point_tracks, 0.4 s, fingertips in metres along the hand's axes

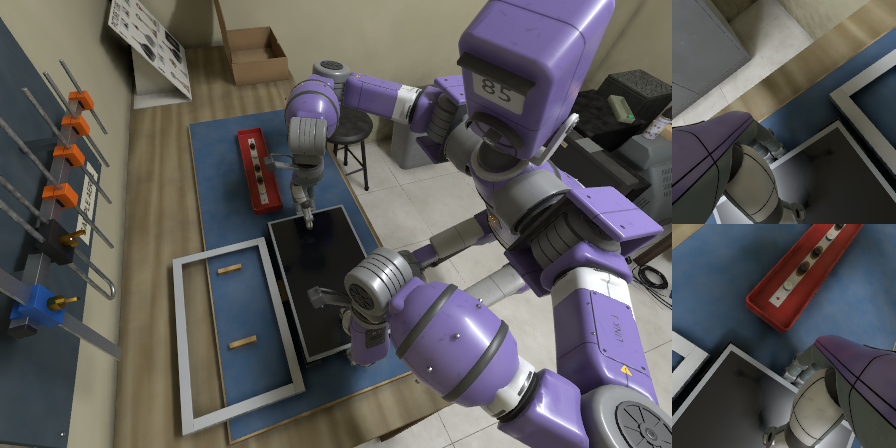R -71 -10 769, 14 93 34, -31 -28 91, 44, tips 15 17 124, 21 77 125, 4 76 125, -13 77 122. L 24 202 607, -23 12 97, -26 -97 6, 44, tips 15 -17 124, 21 -77 125, 4 -76 125, -12 -77 122. Base. Camera 660, 4 -62 -78
0: (295.9, 169.0, 0.729)
1: (308.3, 222.6, 0.740)
2: (302.3, 215.3, 0.798)
3 thumb: (0.015, 0.017, 0.124)
4 index: (0.021, 0.077, 0.125)
5 middle: (0.004, 0.076, 0.125)
6 ring: (-0.013, 0.077, 0.122)
10: (368.8, 346.7, 0.491)
11: (343.2, 313.8, 0.609)
12: (352.0, 347.5, 0.605)
13 thumb: (0.015, -0.017, 0.124)
14 index: (0.021, -0.077, 0.125)
15 middle: (0.004, -0.076, 0.125)
16 ring: (-0.012, -0.077, 0.122)
base: (0.000, 0.000, 0.000)

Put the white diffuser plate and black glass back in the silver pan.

0: (295.8, 171.8, 0.735)
1: (308.1, 224.7, 0.747)
2: (302.5, 217.5, 0.804)
4 index: (0.021, 0.073, 0.125)
6 ring: (-0.012, 0.075, 0.121)
10: (367.9, 348.2, 0.497)
11: (343.2, 315.9, 0.615)
12: (351.7, 348.1, 0.611)
13 thumb: (0.015, -0.017, 0.125)
14 index: (0.021, -0.072, 0.125)
16 ring: (-0.013, -0.076, 0.121)
